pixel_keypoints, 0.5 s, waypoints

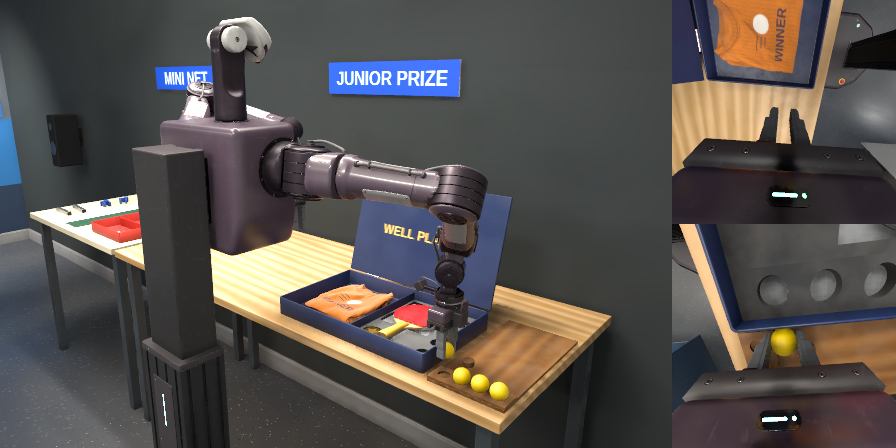R 268 306 1330, 1 96 27, 69 -20 70, 35. L -113 4 1655, 6 97 22, -69 20 -70, 16. Base. Camera 1500, -1 -96 -27

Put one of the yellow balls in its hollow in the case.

R611613499603686500614676497 L459442500458502500466499500 B500500500
